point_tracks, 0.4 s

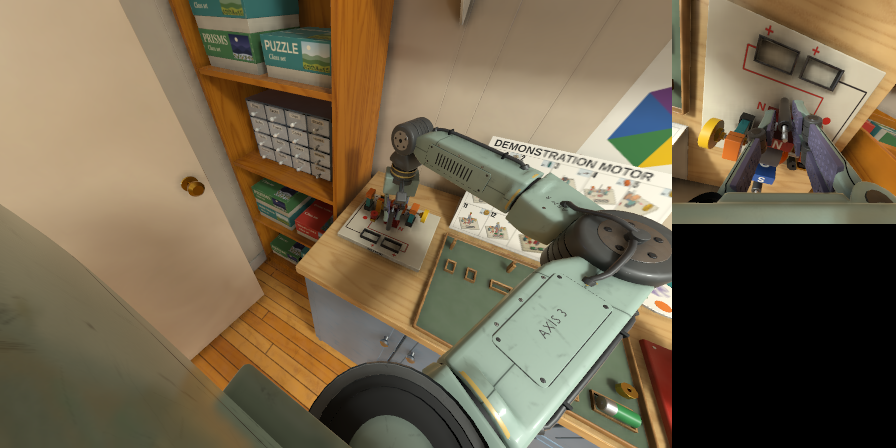R 172 -32 683, 1 66 75, -98 -14 13, 21. Base. Camera 562, 0 -69 -72
0: (399.5, 180.7, 0.593)
1: (398.1, 213.2, 0.680)
2: (384.6, 211.4, 0.685)
base: (0.000, 0.000, 0.000)

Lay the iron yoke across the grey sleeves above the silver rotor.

0: (415.3, 162.5, 0.540)
1: (412.4, 199.9, 0.628)
2: (396.5, 198.7, 0.632)
